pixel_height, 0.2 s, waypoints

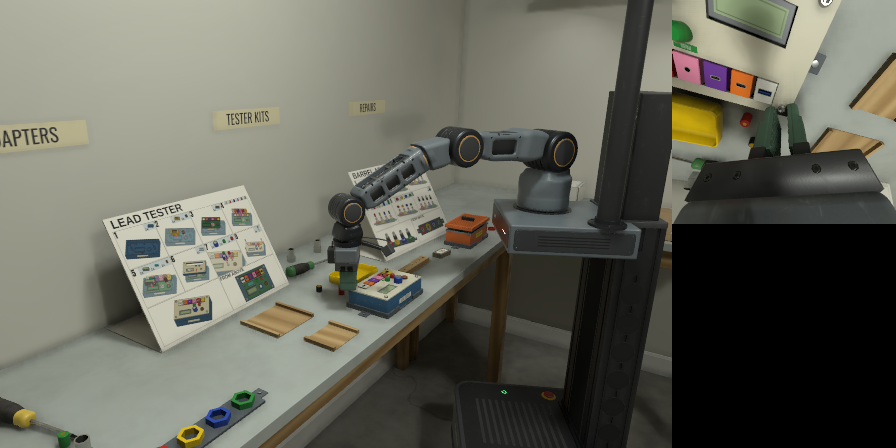R 28 480 1134, 3 100 0, -11 0 -99, 12. Base. Camera 540, 0 28 96, 100 1 0

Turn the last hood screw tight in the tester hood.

R348283060500493500500 B500500500
